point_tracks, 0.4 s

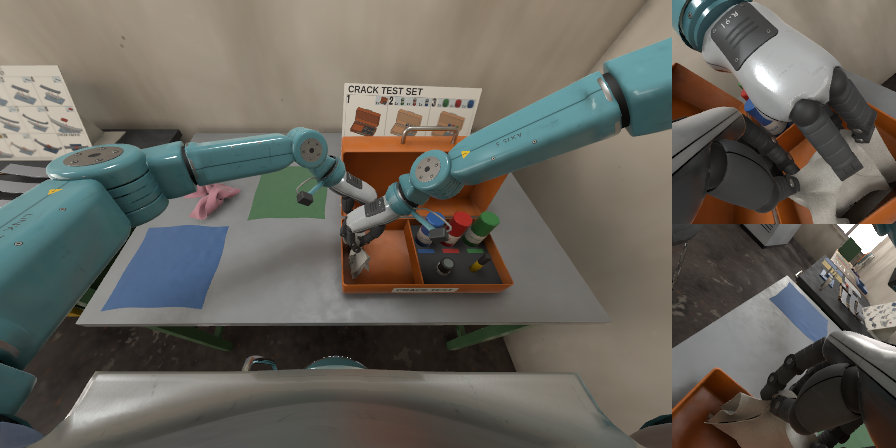R 55 45 514, -4 58 81, -100 -2 -3, 0, tips 15 49 121, 29 52 124, 4 58 125. L 54 -8 552, 3 64 77, -100 2 3, 0, tips 15 -46 122, 21 -55 125, 4 -54 125. Base. Head 0 54. Camera 1398, 0 -58 -81
0: (367.2, 209.4, 0.417)
1: (363.5, 242.6, 0.515)
2: (354.8, 242.5, 0.514)
3: (0.015, 0.049, 0.121)
4: (0.029, 0.052, 0.124)
5: (0.004, 0.058, 0.125)
10: (359.4, 181.8, 0.460)
11: (352.9, 219.9, 0.553)
12: (361.0, 219.8, 0.552)
13: (0.015, -0.046, 0.122)
14: (0.021, -0.055, 0.125)
15: (0.004, -0.054, 0.125)
base: (0.000, 0.000, 0.000)
head: (0.001, 0.948)

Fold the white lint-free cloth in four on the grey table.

0: (366.5, 210.8, 0.419)
1: (362.9, 243.6, 0.516)
2: (354.1, 243.5, 0.516)
3: (0.019, 0.070, 0.110)
4: (0.020, 0.038, 0.116)
5: (0.005, 0.048, 0.120)
10: (359.3, 182.2, 0.462)
11: (352.8, 220.1, 0.555)
12: (360.9, 219.9, 0.554)
13: (0.019, -0.070, 0.109)
14: (0.020, -0.035, 0.116)
15: (0.005, -0.046, 0.120)
